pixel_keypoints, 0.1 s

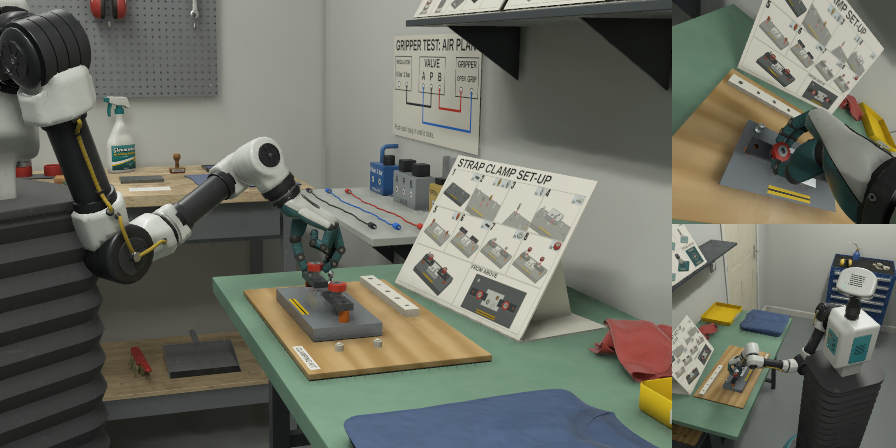R -38 74 1633, -1 98 20, 99 -2 14, 24, tips 15 27 124, 24 65 125, 6 65 125, -10 42 56, -22 41 51. Base. Camera 481, 0 -98 -19

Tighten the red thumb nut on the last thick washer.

R479462501471556505485558495t501512497i499494498m500493498r500502499l500500500 B500500500
